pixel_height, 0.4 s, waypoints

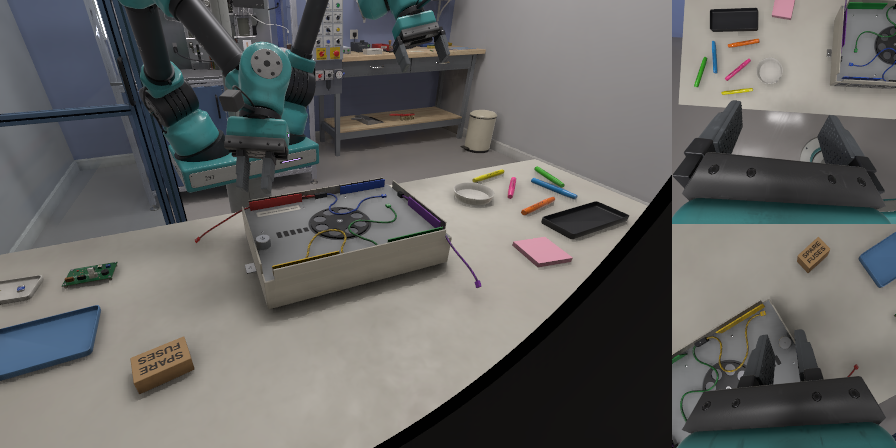R -135 241 522, -7 78 -62, -100 -6 3, 28. L 216 105 942, 29 79 -53, -95 17 -27, 94. Camera 422, 0 52 85, 100 1 0

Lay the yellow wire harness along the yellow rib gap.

R309202141475502494500 L424058317500500500500
